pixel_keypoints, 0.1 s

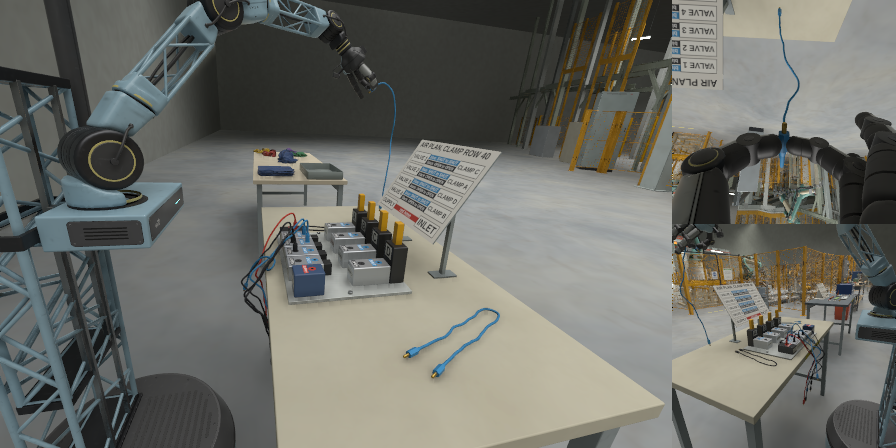R 152 -558 1270, 64 66 40, -23 -33 92, 4, tips 0 -15 158, 30 97 175, 0 13 160, -30 97 175. Base. Camera 1309, 5 -94 -32

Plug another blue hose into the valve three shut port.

R519259500538295504537295495t500519487i500499500m500470477r500499500 B500500500
